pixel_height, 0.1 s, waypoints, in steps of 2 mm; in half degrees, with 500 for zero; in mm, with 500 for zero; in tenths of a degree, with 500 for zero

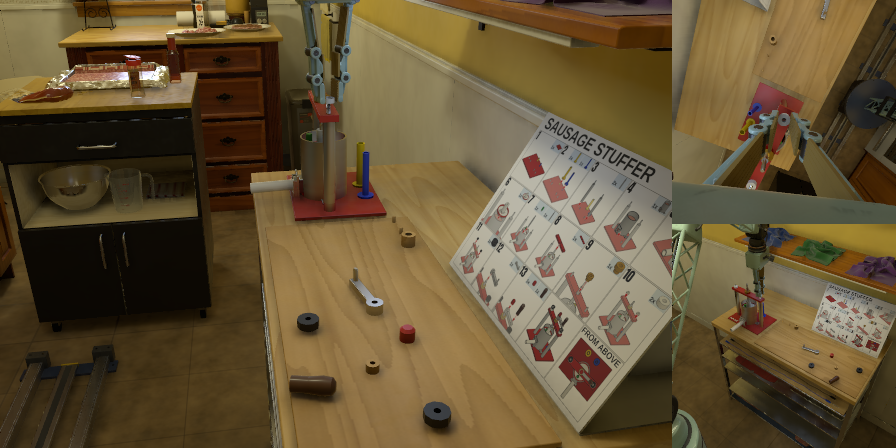R -16 246 1180, 0 100 -1, -91 0 -42, 23. Base. Camera 1378, 0 41 91, 100 1 0

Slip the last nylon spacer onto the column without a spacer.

R327093561501502500495 B500500499
